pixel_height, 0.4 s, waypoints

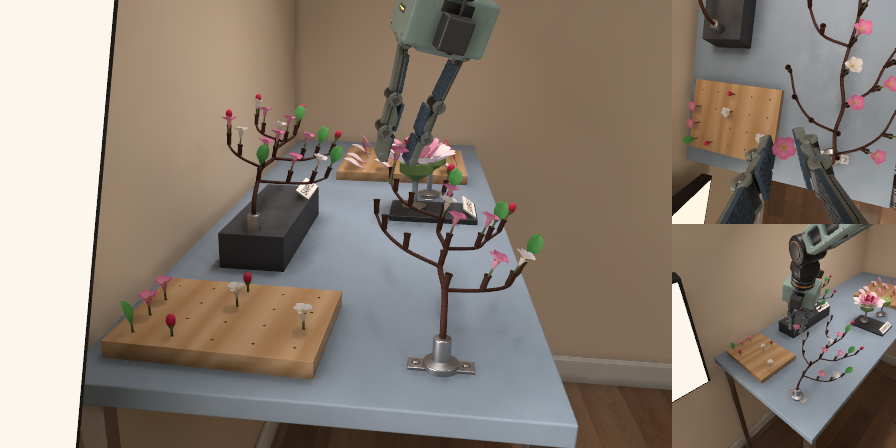R 77 145 744, -25 95 20, 95 20 24, 25. Base. Camera 401, 0 31 95, 100 -1 0

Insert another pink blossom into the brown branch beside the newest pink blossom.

R453178214495533504498 B500500500
